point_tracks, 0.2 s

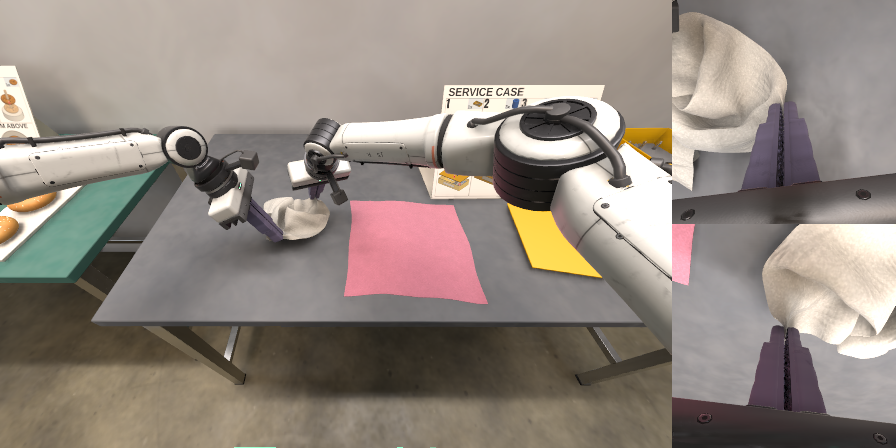R -60 -83 677, -16 23 96, -95 24 -22, 2. L -140 25 579, 42 58 70, 11 74 -67, 2. Base. Head 0 48. Camera 502, 0 -67 -74
0: (317.2, 174.5, 0.561)
1: (317.0, 191.8, 0.679)
2: (309.1, 193.6, 0.674)
10: (240.0, 200.7, 0.495)
11: (275.0, 237.2, 0.572)
12: (275.5, 229.9, 0.587)
base: (0.000, 0.000, 0.000)
head: (0.001, 0.836)

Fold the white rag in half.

0: (315.2, 173.3, 0.539)
1: (316.5, 192.6, 0.656)
2: (308.9, 193.6, 0.652)
10: (233.4, 198.2, 0.477)
11: (269.2, 236.5, 0.555)
12: (269.9, 229.8, 0.569)
